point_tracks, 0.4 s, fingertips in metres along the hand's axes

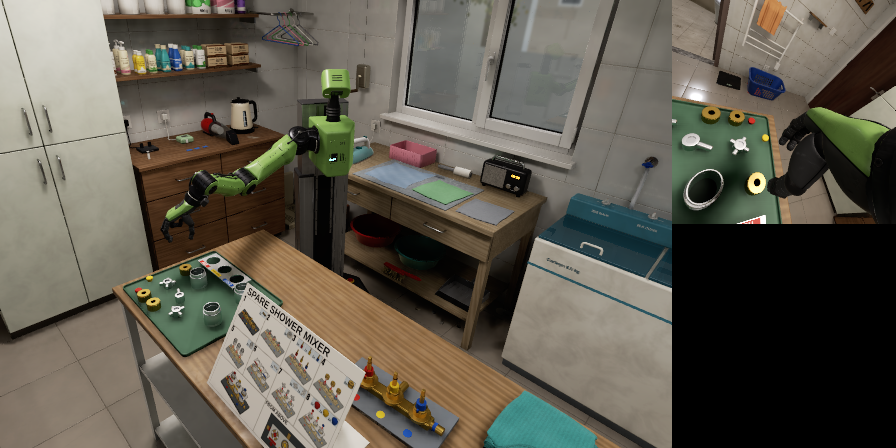R -551 46 1549, -3 88 47, -98 7 -21, 53, tips 15 12 125, 24 81 125, 6 81 126, -10 40 66. Base. Camera 1775, 3 -88 -47
0: (174.7, 205.4, 1.492)
1: (190.2, 235.1, 1.556)
2: (168.5, 236.8, 1.541)
3 thumb: (0.015, 0.012, 0.125)
4 index: (0.024, 0.081, 0.125)
5 middle: (0.006, 0.081, 0.126)
6 ring: (-0.010, 0.040, 0.066)
base: (0.000, 0.000, 0.000)

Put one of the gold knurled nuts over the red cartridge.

0: (175.3, 205.7, 1.492)
1: (190.8, 235.3, 1.556)
2: (169.1, 237.0, 1.541)
3 thumb: (0.015, 0.013, 0.125)
6 ring: (-0.010, 0.040, 0.065)
base: (-0.005, 0.000, -0.008)
